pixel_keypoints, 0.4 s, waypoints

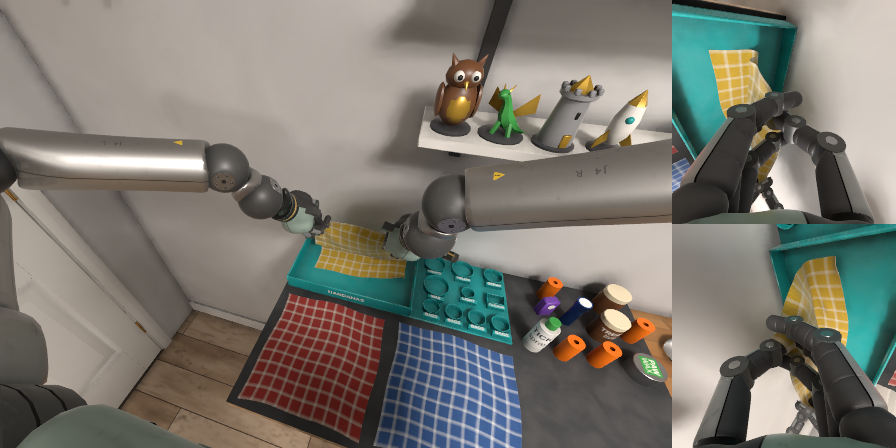R 145 33 668, 2 8 100, -38 92 -7, 0, tips 0 0 143, 23 -8 143, 0 12 150, -23 -6 143. L -43 -8 712, 38 16 91, 10 -99 14, 0, tips 0 -2 142, 23 8 142, 0 -15 150, -23 8 143. Base. Camera 650, 0 -72 -69

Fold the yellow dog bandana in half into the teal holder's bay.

R576503425566496438561514440t500511494i500499500m500482493r500501501 L452463430479472442478485443t500490495i500500500m500519492r500500499 B500500500
